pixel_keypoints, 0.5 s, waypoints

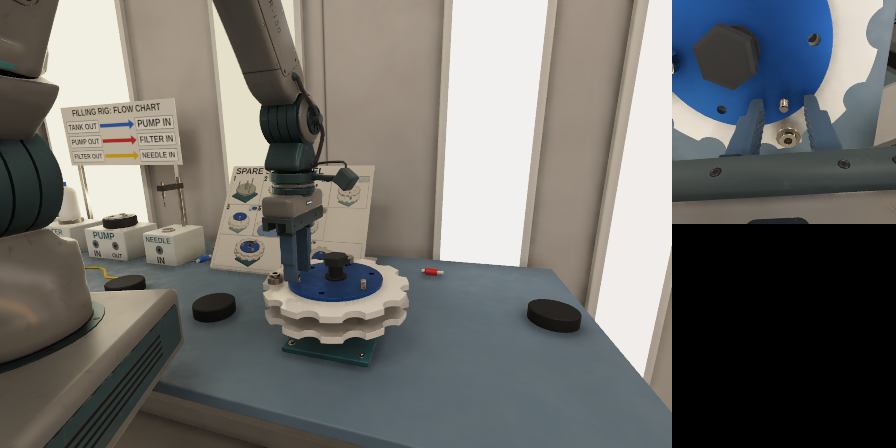R -61 70 521, 2 97 24, -35 23 -91, 35. Base. Camera 1172, -2 -97 -23

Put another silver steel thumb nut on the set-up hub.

R446430511465537498448552498 B500500500
